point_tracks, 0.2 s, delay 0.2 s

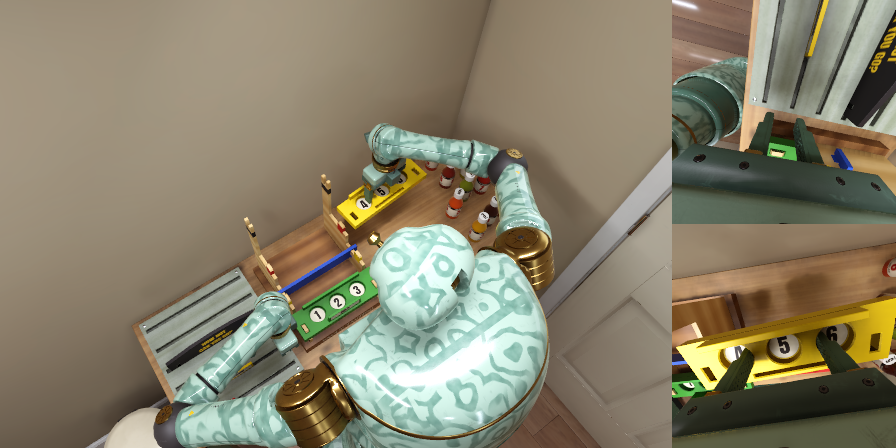R 124 -94 1446, 1 49 87, 77 -56 31, 84. L -136 297 1337, 1 50 87, -56 -71 42, 29. Base. Camera 2168, -1 -49 -87
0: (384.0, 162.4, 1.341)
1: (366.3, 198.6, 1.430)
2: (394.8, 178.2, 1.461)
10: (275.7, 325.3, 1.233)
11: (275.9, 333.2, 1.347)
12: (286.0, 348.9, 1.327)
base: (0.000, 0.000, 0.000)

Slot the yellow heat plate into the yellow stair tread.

0: (367.9, 192.1, 1.291)
1: (352.0, 226.6, 1.381)
2: (379.6, 207.4, 1.409)
10: (240.8, 345.2, 1.228)
11: (243.7, 351.0, 1.343)
12: (254.0, 368.0, 1.322)
